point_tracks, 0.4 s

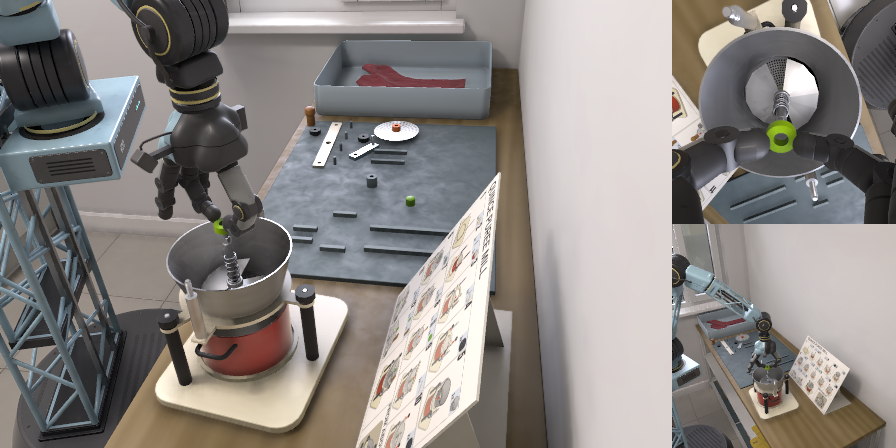R -159 -2 852, 7 83 56, -72 -35 60, 18, tips 0 -24 158, 30 99 175, 0 17 160, -30 94 176. Base. Camera 711, -7 -83 -56
0: (205.1, 143.8, 0.785)
1: (229.4, 226.0, 0.840)
2: (212.8, 216.7, 0.863)
3: (0.000, -0.024, 0.158)
4: (0.030, 0.099, 0.175)
5: (0.000, 0.017, 0.160)
6: (-0.030, 0.094, 0.176)
base: (0.000, 0.000, 0.000)

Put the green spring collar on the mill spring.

0: (207.1, 151.4, 0.791)
1: (227.5, 230.8, 0.850)
2: (217.3, 224.9, 0.864)
3: (0.000, -0.018, 0.155)
5: (0.000, 0.007, 0.155)
